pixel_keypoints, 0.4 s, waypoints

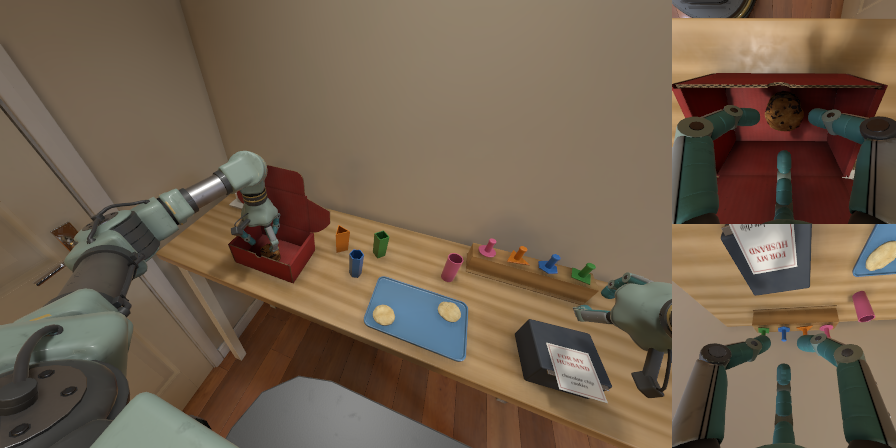R 464 145 446, 30 20 93, -58 -73 35, 36, tips 0 -26 146, 22 13 147, -23 13 147. L -204 50 762, 0 75 66, -99 9 -9, 61, tips 0 38 140, 33 -19 140, -34 -19 140. Base. Head 23 41. Camera 626, 0 -75 -66

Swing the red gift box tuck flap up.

R830640499785648497751604501i500501500m500501500 L413465437409519444436515443t500500501i499500500m500500500 B500500500
